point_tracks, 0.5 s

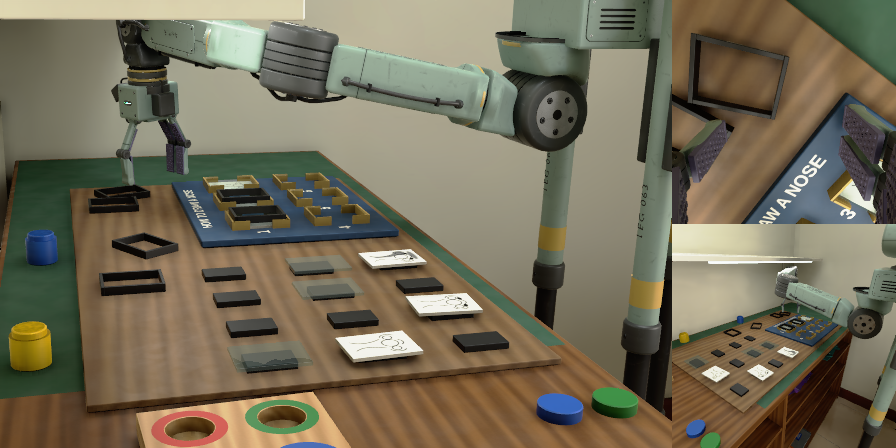R -303 -87 1593, 0 96 29, 65 -22 72, 90. Base. Camera 1209, 2 -96 -27
0: (147.9, 99.0, 1.558)
1: (125.5, 177.1, 1.554)
2: (178.0, 164.8, 1.633)
base: (0.000, 0.000, 0.000)

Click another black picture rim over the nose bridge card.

0: (117.8, 101.4, 1.554)
1: (88.1, 177.3, 1.554)
2: (150.7, 170.5, 1.617)
